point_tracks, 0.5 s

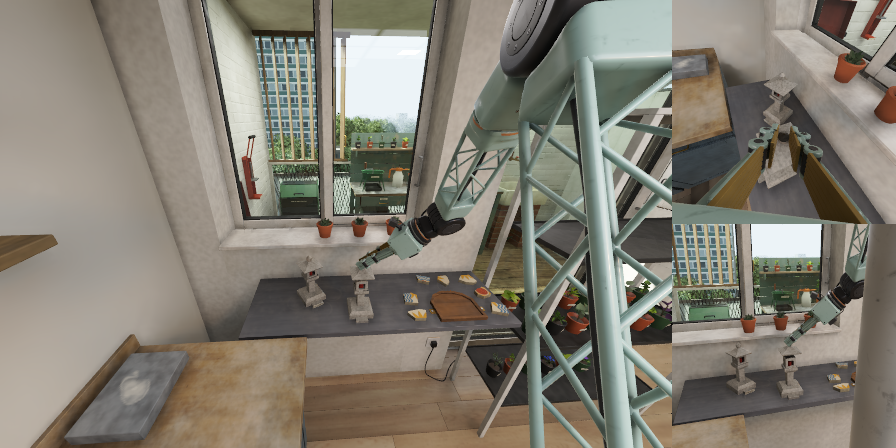R 108 147 864, -64 49 59, 45 -38 81, 21. Camera 751, 0 -90 -43
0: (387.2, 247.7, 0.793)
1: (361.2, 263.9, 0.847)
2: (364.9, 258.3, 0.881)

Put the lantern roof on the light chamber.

0: (387.2, 248.2, 0.793)
1: (361.7, 263.5, 0.852)
2: (364.4, 259.5, 0.876)
